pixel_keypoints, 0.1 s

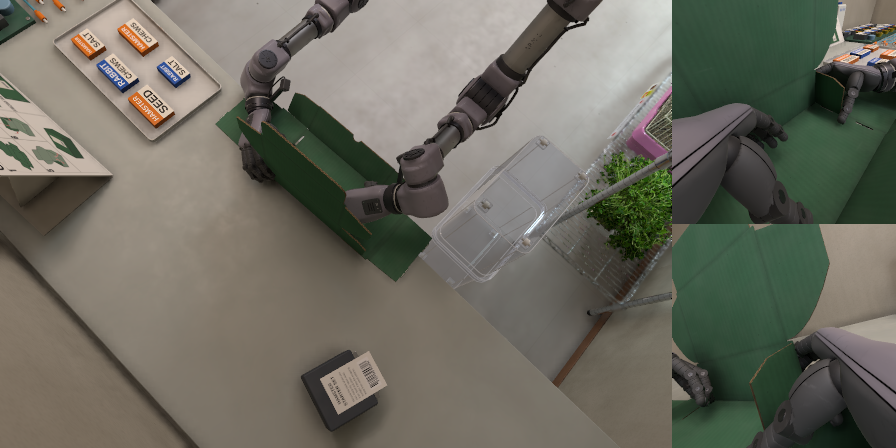R -134 -132 1166, 51 82 27, -55 55 -62, 82, tips 22 -17 121, 24 81 125, 5 80 125, -14 87 122, -25 30 75. L 29 -76 1160, -27 -21 94, 92 -33 20, 84, tips 15 3 124, 25 -96 125, 5 -97 125, -16 -105 121, -37 -91 108. Base. Camera 1961, 13 -30 -95

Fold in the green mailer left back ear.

R416349519458398518430431516t491496498i499496500m500500500r500500500l500501503 L547483483547454483507476484t500497500i500501500m500501500r501509501l500497498 B500500500
